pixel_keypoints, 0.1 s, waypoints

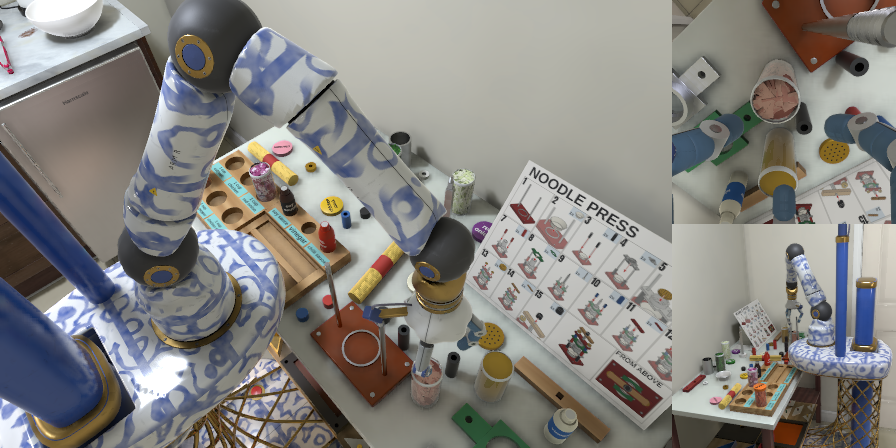R 155 187 734, 14 63 76, 47 -72 51, 64, tips 0 -40 147, 35 20 147, -35 20 146. Base. Camera 878, -10 -63 -77

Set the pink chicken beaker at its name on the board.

R595649530584737527600671526t500501500i499500500m500500500 B500500500
